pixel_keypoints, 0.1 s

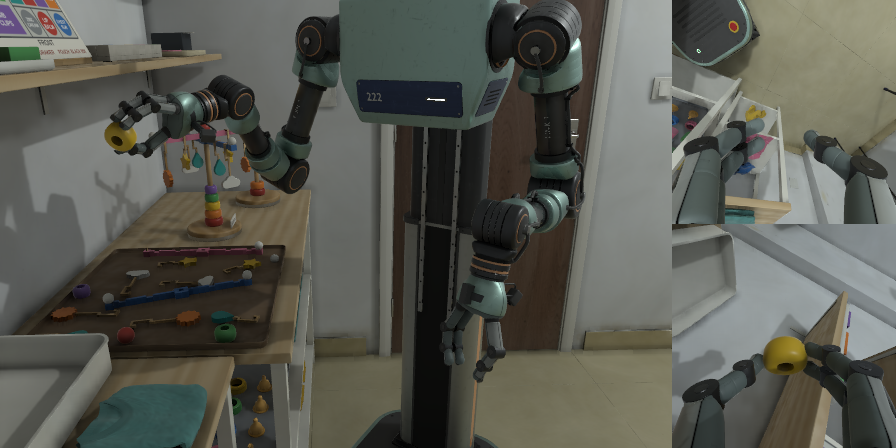R -346 -147 857, -61 42 -68, 31 -65 -69, 40, tips 0 -29 145, 12 29 147, -12 28 147. L 213 227 852, -19 97 13, 43 20 -88, 42, tips 0 30 145, 12 -29 146, -12 -29 147. Base. Camera 1390, -2 -94 -33

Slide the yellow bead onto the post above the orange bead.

R348335502289379496290348508t500509498i500492499m500493499 L645600502643719499616692504t500500500i500500500m500500500 B482496447
